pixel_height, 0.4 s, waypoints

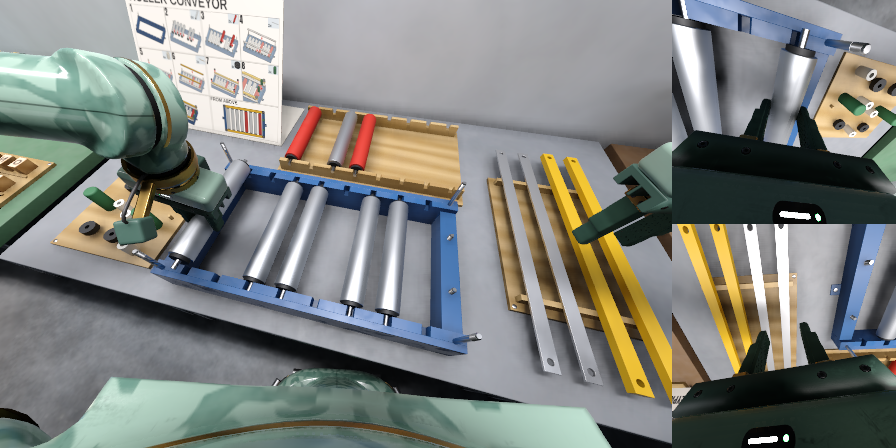R 346 246 142, 0 100 -1, -100 0 6, 43. L -225 315 212, -19 98 10, -95 -21 23, 37. Base. Head 3 57. Camera 402, 0 84 54, 100 0 0

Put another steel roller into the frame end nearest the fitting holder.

R608233156 L206219078499500502463 B500500500
